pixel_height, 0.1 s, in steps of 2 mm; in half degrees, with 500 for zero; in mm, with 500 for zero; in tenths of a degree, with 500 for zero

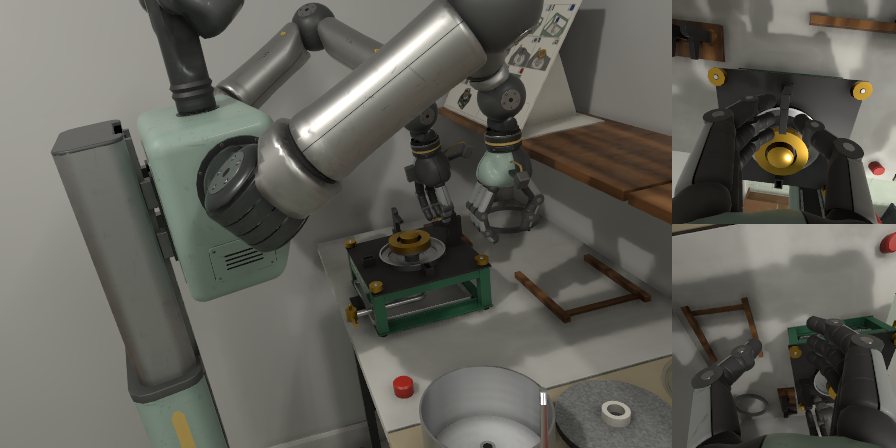R 239 427 889, -1 100 0, -99 -1 -12, 51, tips 0 -35 145, 23 33 146, 0 34 147, -23 33 147. L 152 463 1076, 13 99 11, 21 8 -97, 20, tips 0 20 145, 23 -17 147, 0 -18 146, -23 -18 146. Base. Camera 1448, -7 38 92, 99 17 0

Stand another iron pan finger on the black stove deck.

R505225511500500500501t500500500i500500501m500500500r500500499 L440209497t500500500m500500500r500499500 B500500500
